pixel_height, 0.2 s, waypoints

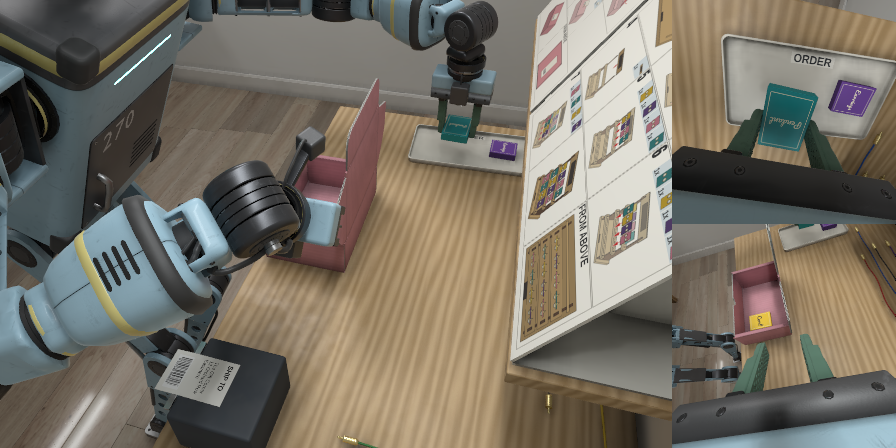R -43 483 518, 22 71 67, 95 -1 -31, 40. L 223 613 923, 1 100 0, 94 -1 -34, 51. Base. Camera 682, -2 69 73, 100 3 0

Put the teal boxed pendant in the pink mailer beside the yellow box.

R314220199 L437121088500499500497 B500500500
